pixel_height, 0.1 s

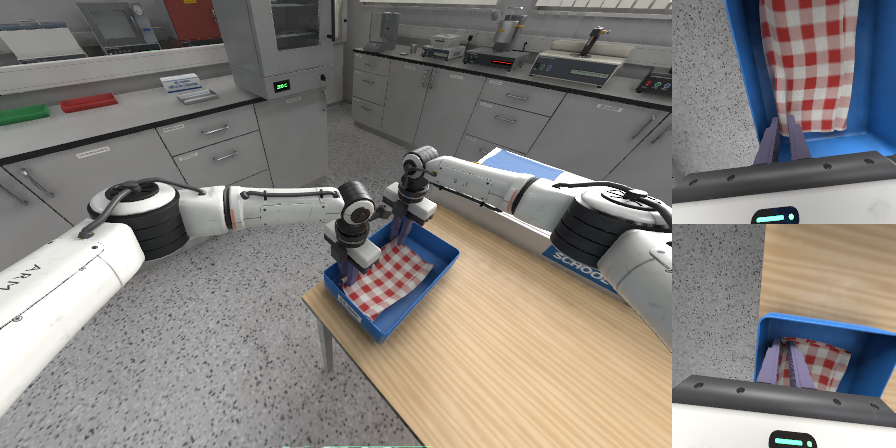R 187 519 445, 0 100 1, 66 0 -75, 16. L 31 519 309, 0 100 1, 66 1 -75, 16. Base. Head 0 46. Camera 549, 0 72 70, 100 0 0

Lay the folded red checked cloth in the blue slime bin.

R396236035503500504500 L346275035503500503500 B500500500
